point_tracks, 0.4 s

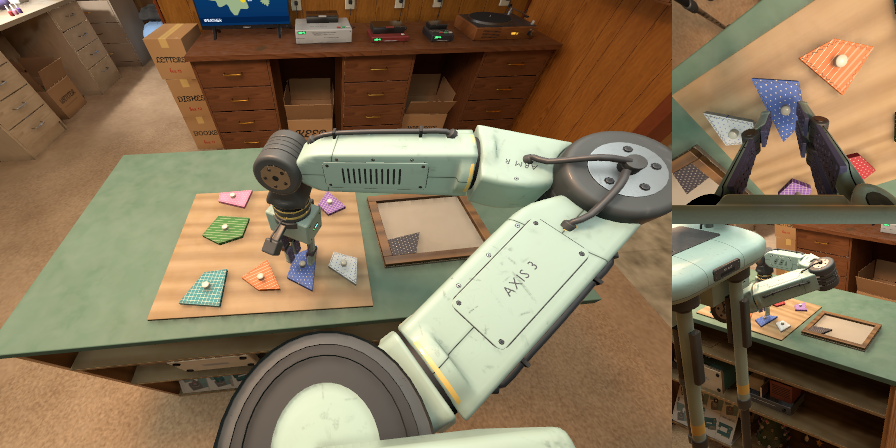R -74 66 559, 0 63 78, -91 -33 27, 31. Base. Head -5 51. Camera 541, 0 -63 -78
0: (293.9, 218.0, 0.465)
1: (311.2, 257.8, 0.552)
2: (290.7, 249.4, 0.565)
base: (0.000, 0.000, 0.000)
head: (-0.088, 0.889)

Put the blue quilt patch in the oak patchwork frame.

0: (293.8, 226.1, 0.484)
1: (310.6, 263.5, 0.571)
2: (290.8, 255.3, 0.584)
